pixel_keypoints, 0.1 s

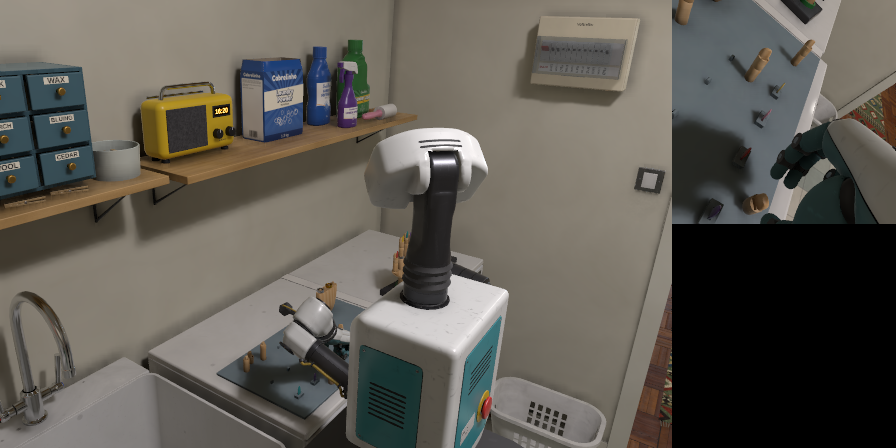R -10 362 1422, -3 94 35, 57 -27 77, 29, tips 15 25 124, 24 69 125, 7 69 125, -10 41 65, -22 39 60. Base. Camera 1761, 3 -94 -35

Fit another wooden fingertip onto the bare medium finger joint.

R496649502491714504500703499t500500500i500500500m500500500r500500500l501500500 B500500500
